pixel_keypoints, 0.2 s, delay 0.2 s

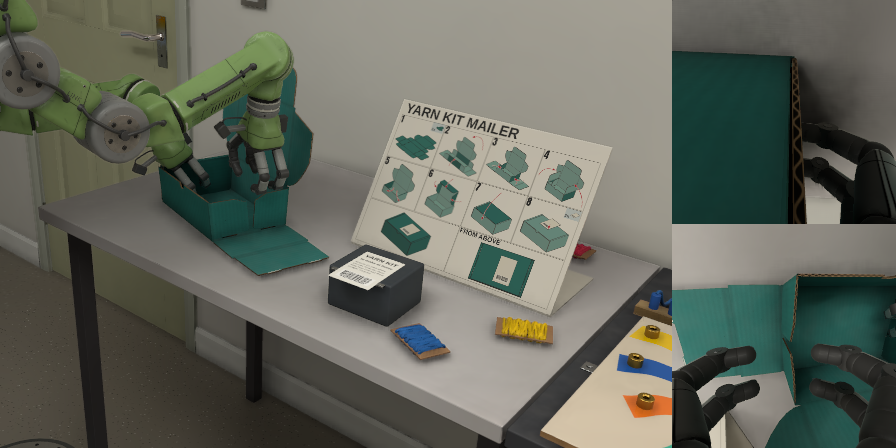R -155 -78 1481, -15 83 53, -55 -52 65, 47, tips 18 -31 131, 18 32 131, -18 32 131, -18 -32 131. L -307 -74 1717, 38 73 57, -56 -31 77, 7, tips 18 13 129, 18 -11 129, -18 -11 130, -18 11 129. Base. Camera 642, 5 -92 -40

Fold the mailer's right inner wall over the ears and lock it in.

R444412470448512469425483470t500500501i500500501m500500500r500500501 L333391502359451501362455504t500500500i500503498m500504498r500497498 B500500500
